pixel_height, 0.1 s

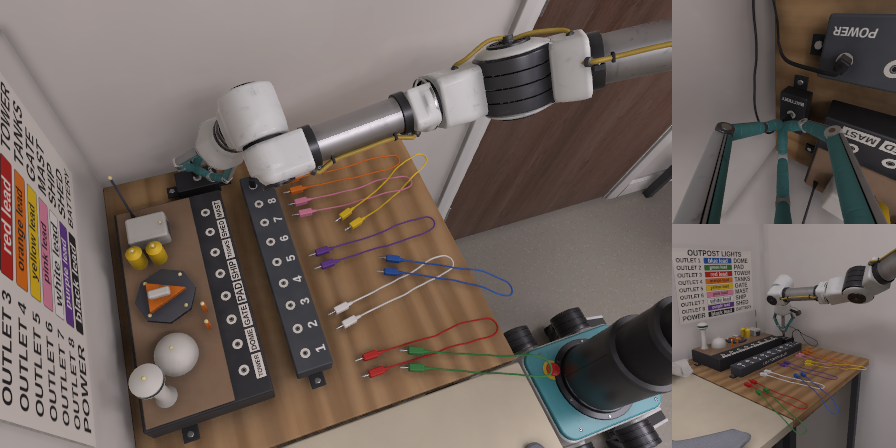R -226 733 547, -47 83 30, -13 27 -95, 0, tips 0 -8 198, 1 1 199, -6 1 199. Base. Camera 802, 4 86 51, 100 -5 0

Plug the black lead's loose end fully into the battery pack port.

R198170058500500499500t500505499i493496497m509498497 B500500500
